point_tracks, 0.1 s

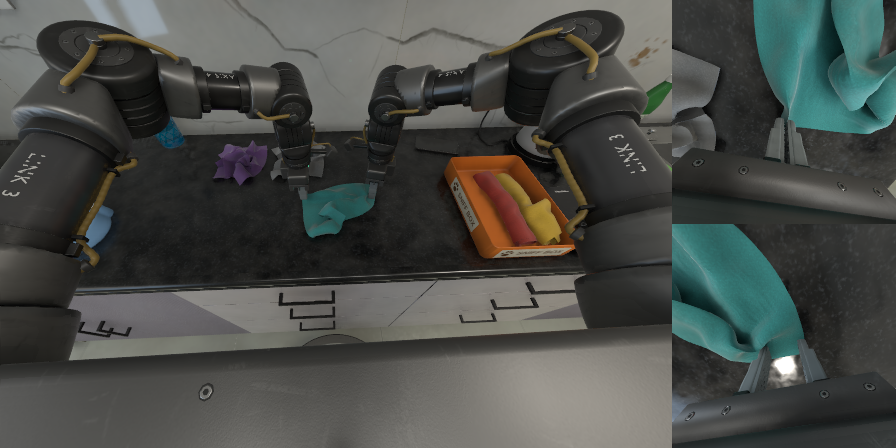R 112 -106 684, 0 56 83, 23 -81 54, 38. L -94 -87 651, -1 56 83, 5 83 -56, 3. Base. Head -3 56. Camera 521, 0 -56 -83
0: (378.2, 156.6, 0.584)
1: (370.5, 195.2, 0.668)
2: (373.1, 181.5, 0.700)
10: (297.0, 160.4, 0.552)
11: (302.4, 196.0, 0.645)
12: (302.7, 190.1, 0.657)
base: (0.000, 0.000, 0.000)
head: (-0.054, 0.979)

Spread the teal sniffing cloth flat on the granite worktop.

0: (378.0, 157.8, 0.588)
1: (370.4, 195.6, 0.673)
2: (372.8, 182.9, 0.702)
10: (297.1, 160.2, 0.553)
11: (302.5, 196.2, 0.645)
12: (302.8, 189.6, 0.659)
